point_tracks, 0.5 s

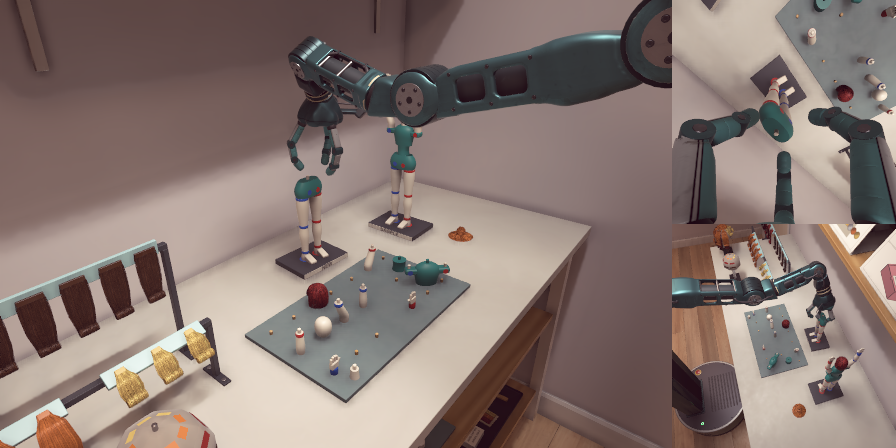R -40 -137 1056, -6 91 42, -34 38 -86, 64, tips 0 -41 152, 35 20 152, -35 20 152. Base. Camera 596, -2 -90 -44
0: (319.6, 109.8, 1.006)
1: (324.1, 158.2, 1.093)
2: (310.3, 168.0, 1.020)
3: (0.000, -0.041, 0.152)
4: (0.035, 0.020, 0.152)
5: (-0.035, 0.020, 0.152)
base: (0.000, 0.000, 0.000)

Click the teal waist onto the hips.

0: (354.0, 126.0, 1.003)
1: (364.0, 175.8, 1.077)
2: (343.4, 184.1, 1.013)
3: (0.000, -0.040, 0.152)
